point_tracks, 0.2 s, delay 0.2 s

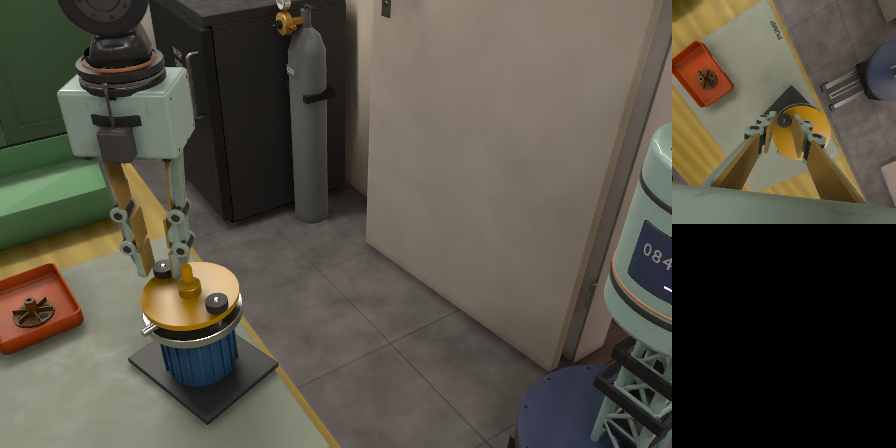R -227 41 803, 0 82 57, 100 3 -6, 32. Camera 671, 0 -82 -57
0: (142.9, 174.4, 0.735)
1: (139.9, 254.2, 0.804)
2: (179.3, 255.6, 0.801)

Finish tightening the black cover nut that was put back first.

0: (143.4, 175.7, 0.736)
1: (146.4, 255.6, 0.805)
2: (172.9, 256.6, 0.803)
